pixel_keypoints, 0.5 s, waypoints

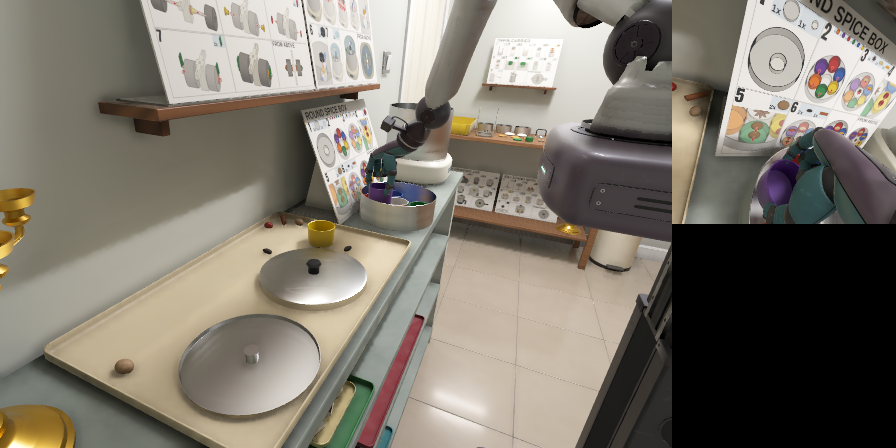R 109 -96 989, -15 93 33, -56 -35 75, 35, tips 15 12 124, 15 80 125, 6 44 66, -10 41 58, -21 40 53. Base. Camera 400, 4 -92 -40

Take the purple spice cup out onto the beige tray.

R553376391551456399538449388t501516498i501485498m500500497r499501498l500502498 B500500500
